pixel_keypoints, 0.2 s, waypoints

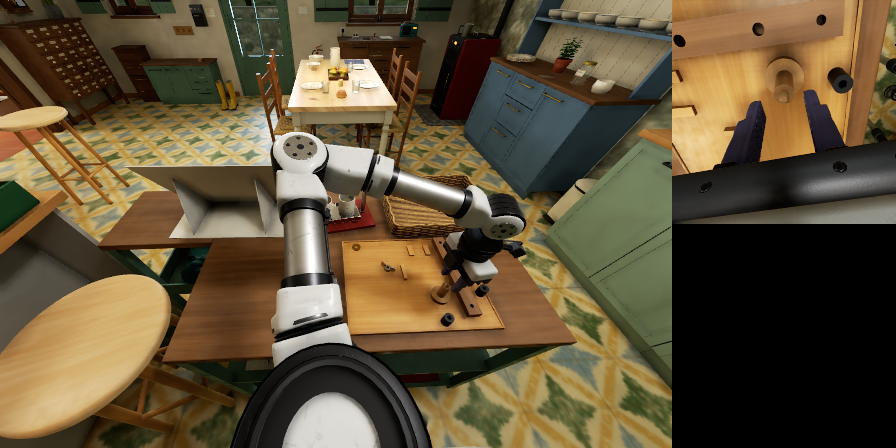R 290 139 563, 0 68 73, 17 72 -67, 38. Base. Camera 608, 0 -68 -73

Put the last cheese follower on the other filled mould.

R627554556603577546614608550 B499500500
